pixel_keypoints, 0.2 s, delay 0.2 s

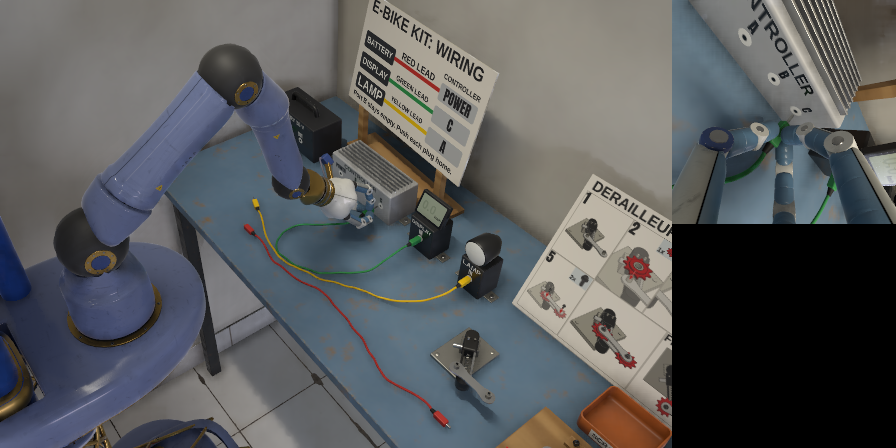R 68 -33 1484, 62 20 76, 76 11 -64, 5, tips 0 -14 145, 4 3 142, -11 6 145. Base. Camera 1882, 1 -73 -68

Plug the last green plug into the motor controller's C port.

R500455503530475501536475504t500505498i502501501m503494498 B500500500
